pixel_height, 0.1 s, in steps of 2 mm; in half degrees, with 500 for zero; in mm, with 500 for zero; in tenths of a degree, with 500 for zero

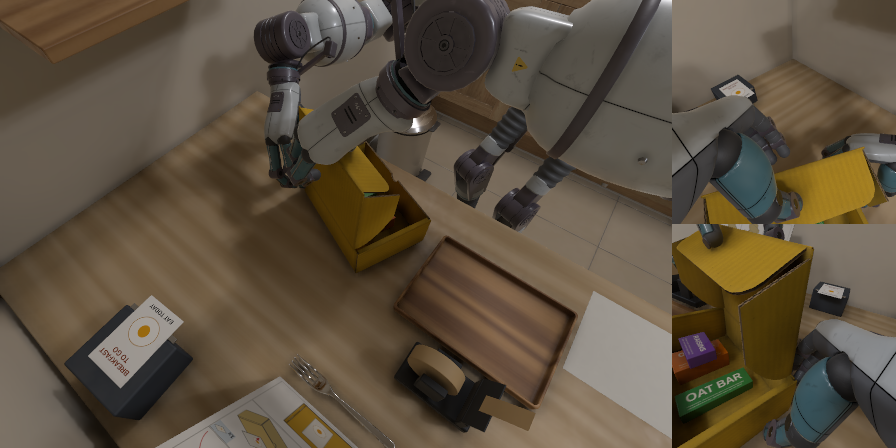R -62 545 501, 34 91 -24, -44 -7 -89, 62, tips 22 17 154, 30 100 155, 6 100 155. L -11 385 382, -6 90 44, 87 -17 47, 50, tips 22 -23 153, 30 -93 155, 6 -93 155. Base. Camera 1381, 0 84 55, 100 0 0

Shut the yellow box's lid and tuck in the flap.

R306167418500500500501t500500500i501501500m500499500 L330153498500500500498t497499500i500502500m500502500 B500500500
